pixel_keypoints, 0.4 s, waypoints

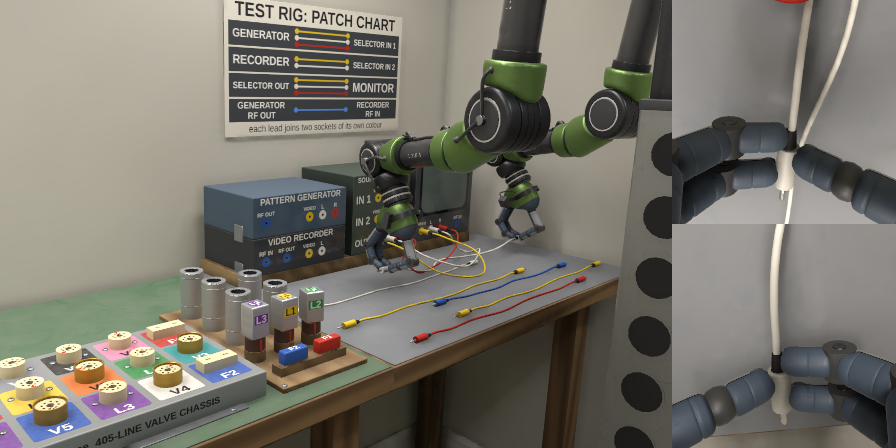R 464 41 1637, -2 95 30, -70 -22 68, 4, tips 0 -14 126, 12 7 129, -12 9 129. L 104 99 1327, -18 93 31, 70 34 -62, 4, tips 0 13 126, 12 -7 130, -12 -10 130. Base. Camera 413, 3 -98 -21

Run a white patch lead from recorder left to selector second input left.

R694453491691522493685521488t500509495i500492496m500492496 L562485496553568500546562498t500491495i500509495m500507495 B500500500
